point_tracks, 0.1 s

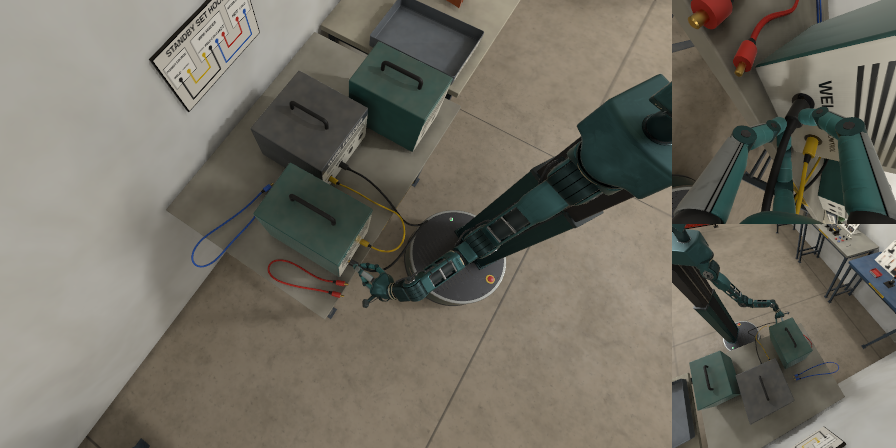R 92 168 1251, -63 -44 63, 21 -89 -41, 14, tips 0 -5 154, 25 14 153, -11 6 153. Base. Camera 2102, -3 -29 -96
0: (383.0, 286.2, 1.175)
1: (358.6, 271.8, 1.258)
2: (360.8, 264.2, 1.244)
3: (0.000, -0.005, 0.154)
4: (0.025, 0.014, 0.153)
5: (-0.011, 0.006, 0.153)
base: (0.000, 0.000, 0.000)

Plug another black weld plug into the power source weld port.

0: (381.1, 285.5, 1.166)
1: (358.6, 269.9, 1.253)
2: (359.8, 265.4, 1.245)
3: (0.000, 0.010, 0.144)
4: (0.004, 0.002, 0.144)
5: (0.011, -0.007, 0.140)
